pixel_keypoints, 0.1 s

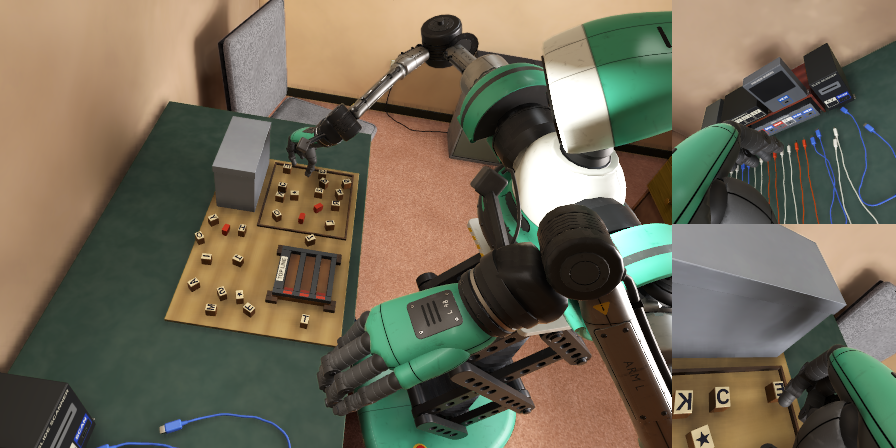R -90 -147 1237, -12 66 74, -70 -59 41, 22, tips 15 21 125, 15 72 125, 7 44 75, -10 40 66, -21 39 60. L 50 143 492, -12 66 74, 98 -6 21, 96, tips 15 12 123, 21 -106 124, 4 -106 125, -13 -107 122, -28 -104 102. Base. Camera 902, 12 -66 -74

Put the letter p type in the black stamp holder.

R470357501472419502463408500t500500500i500500500m500500500r500500500l500500500 L576613500 B500500500
